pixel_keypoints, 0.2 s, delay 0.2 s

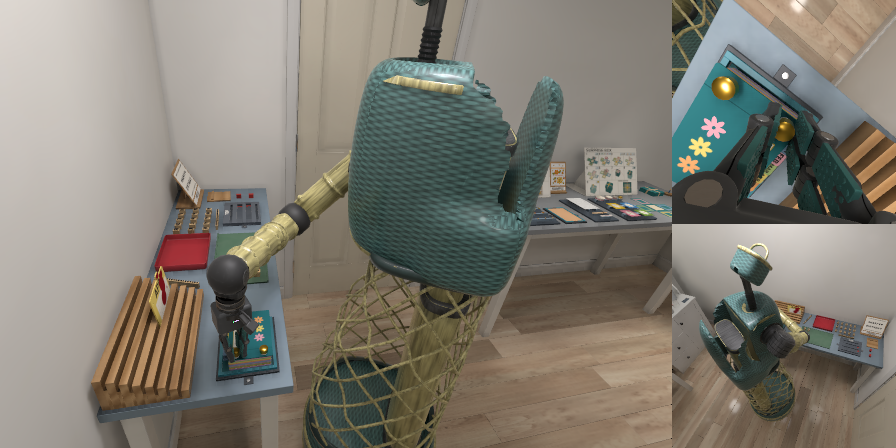R -252 309 863, -8 87 49, -83 22 -52, 18. Base. Camera 1596, 8 -86 -50

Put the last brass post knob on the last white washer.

R396630502408676508388690497 B500500500
